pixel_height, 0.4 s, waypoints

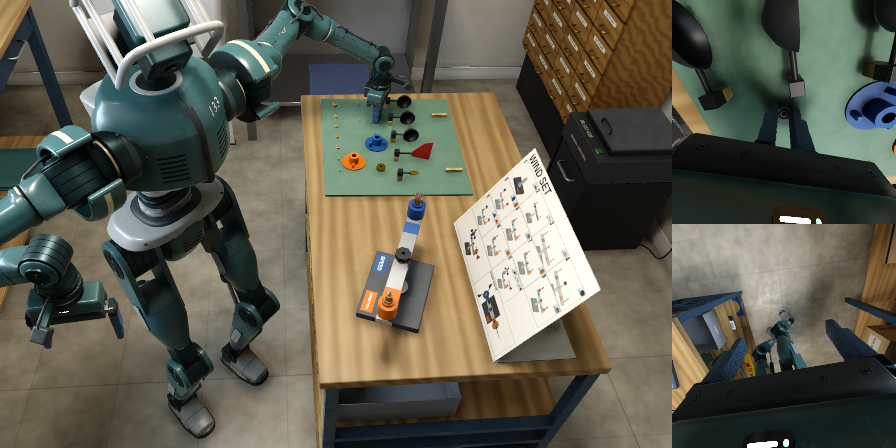R -406 917 561, 0 100 -1, -98 -1 -19, 110. L 174 1162 1524, 1 100 0, -34 0 -94, 17. Base. Camera 1182, 3 74 67, 100 -4 0

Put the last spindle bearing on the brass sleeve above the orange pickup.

R083334265500500499500 L377108069499500500483 B500500500
